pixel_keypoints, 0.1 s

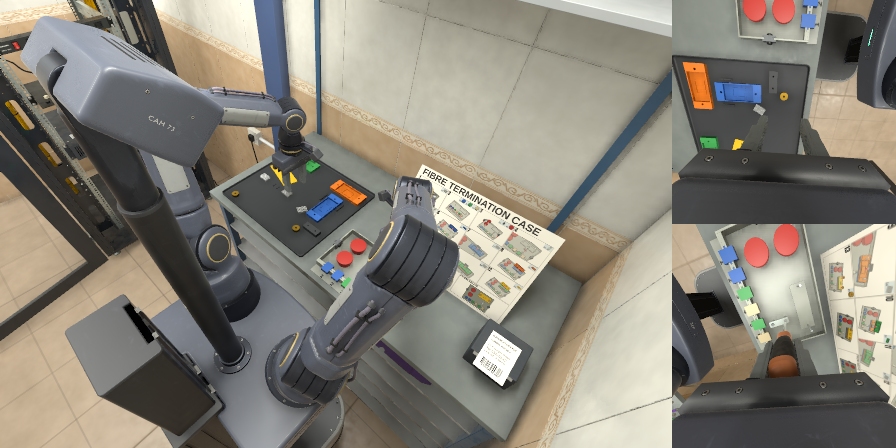R 157 82 871, -2 65 76, 83 -41 38, 29. L -121 -121 984, -3 66 75, -69 53 -49, 46. Base. Camera 902, 2 -65 -76

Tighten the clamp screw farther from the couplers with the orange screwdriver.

R566501499557549503560541495 L456388500 B500500500
